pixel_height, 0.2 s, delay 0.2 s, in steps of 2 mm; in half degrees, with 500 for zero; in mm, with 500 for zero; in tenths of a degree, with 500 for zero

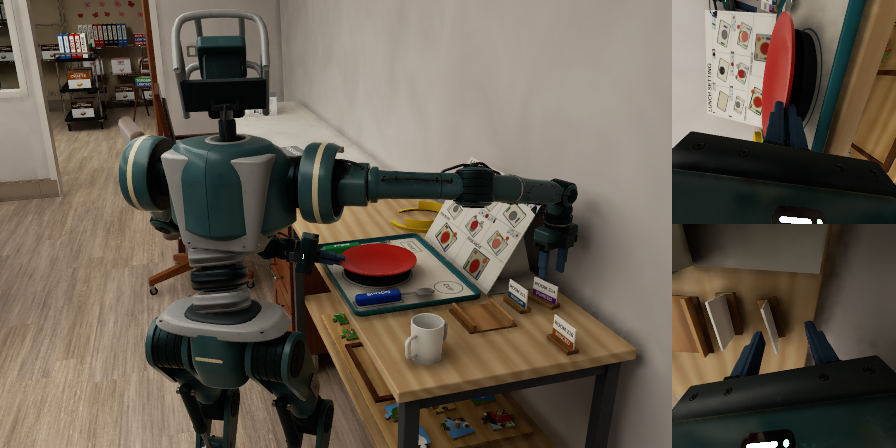R 543 675 1444, 0 100 1, 85 -1 53, 54. L 2 716 1617, 97 23 1, -23 97 0, 4. Base. Camera 1562, 0 35 94, 100 1 0

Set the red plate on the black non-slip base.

R551269444 L339263417500500500496 B500500500
